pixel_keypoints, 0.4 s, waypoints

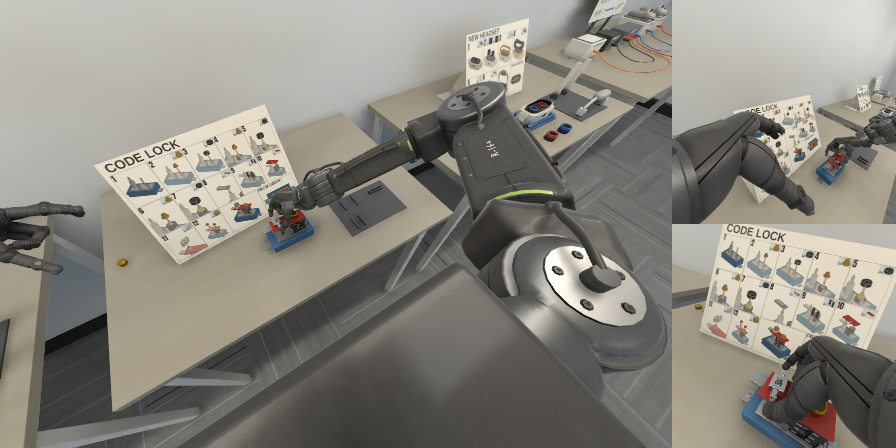R -162 -9 643, -39 74 54, -62 -65 45, 32, tips 12 8 104, 12 70 105, 5 37 62, -8 34 55, -18 33 50. L -418 22 362, 74 18 65, 20 86 -47, 81, tips 12 10 103, 20 -89 104, 5 -90 105, -9 -34 56, -18 -33 50. Base. Camera 623, 0 -57 -82

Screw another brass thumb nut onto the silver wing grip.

R453439500446504497435483503t500500500i500500500m500500500r500500500l500500499 L104420472232461595210373468t500500500i500500501m500500500r500500499l500500500 B500500500
